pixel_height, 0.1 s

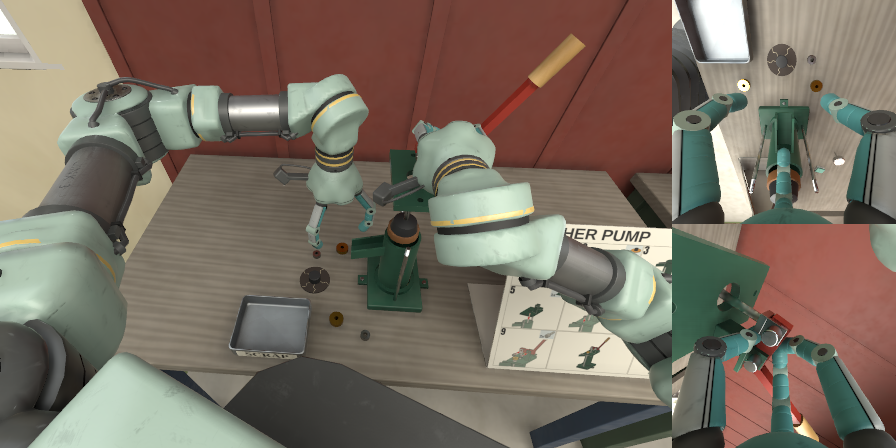R 150 271 414, 11 26 96, 4 -97 25, 13, tips 0 -33 148, 3 -2 143, -6 -2 142. L -3 474 422, 0 100 0, -44 0 90, 92, tips 0 54 146, 47 -27 146, -46 -27 146. Base. Head 26 48. Camera 673, 0 75 66, 100 0 0

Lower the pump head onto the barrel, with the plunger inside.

R439132407500500500513t500538481i471486471m530489474 L334223200500500500501t500500500i500500500m500500500 B500500500
